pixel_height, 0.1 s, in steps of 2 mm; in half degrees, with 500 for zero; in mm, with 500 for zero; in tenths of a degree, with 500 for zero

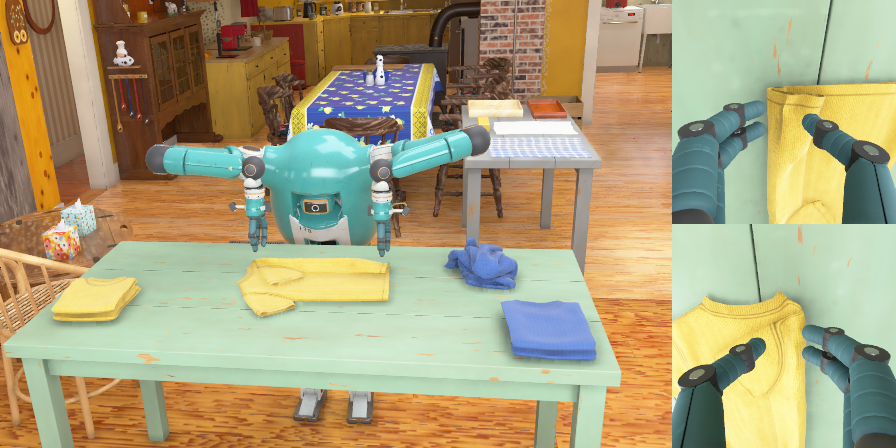R -274 803 1980, -2 99 -11, 15 11 98, 34, tips 0 -26 146, 12 25 147, -12 25 147. L 104 814 1932, -1 99 -10, -15 -10 -98, 35, tips 0 26 146, 12 -26 147, -12 -26 147. Base. Camera 1661, -2 35 94, 100 4 0

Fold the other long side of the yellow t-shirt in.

R256242437502500500501t500501500i500501500m500500500 L382245430503500499501t500501500i500500500m500500500 B500500500
